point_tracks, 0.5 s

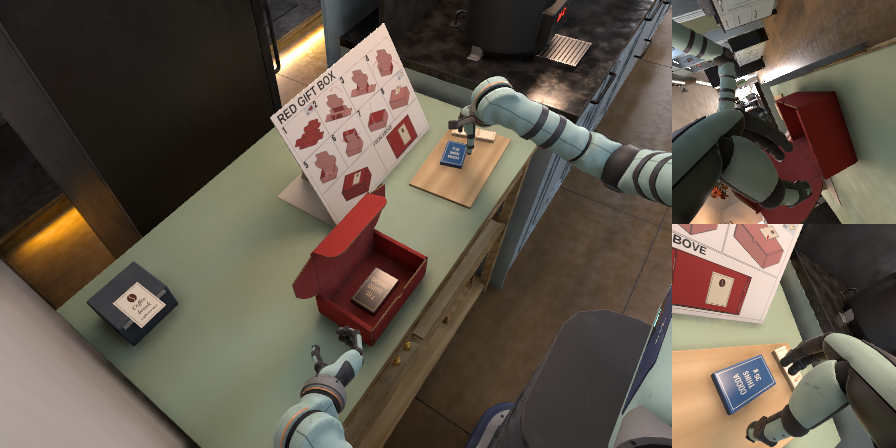R 309 -202 1110, 7 63 77, -2 -77 64, 65, tips 13 0 104, 18 78 105, 3 78 105. L -10 202 788, -37 -28 88, -89 40 -24, 35, tips 12 -16 104, 18 -63 105, 3 -63 106. Base. Camera 853, -7 -62 -78
0: (472.7, 95.2, 1.017)
1: (468.7, 149.9, 1.082)
2: (461.4, 126.5, 1.137)
3: (0.013, 0.000, 0.104)
4: (0.018, 0.078, 0.105)
5: (0.003, 0.078, 0.105)
10: (358.2, 384.5, 0.682)
11: (314.3, 350.0, 0.782)
12: (343.1, 335.2, 0.795)
13: (0.012, -0.016, 0.104)
14: (0.018, -0.063, 0.105)
15: (0.003, -0.063, 0.106)
base: (0.000, 0.000, 0.000)

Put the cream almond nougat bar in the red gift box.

0: (483.2, 75.1, 1.096)
1: (472.2, 126.6, 1.165)
2: (478.3, 106.0, 1.213)
4: (0.018, 0.079, 0.105)
5: (0.003, 0.078, 0.106)
10: (358.2, 384.3, 0.683)
11: (314.2, 349.9, 0.782)
12: (343.1, 335.0, 0.795)
13: (0.012, -0.015, 0.104)
14: (0.018, -0.063, 0.106)
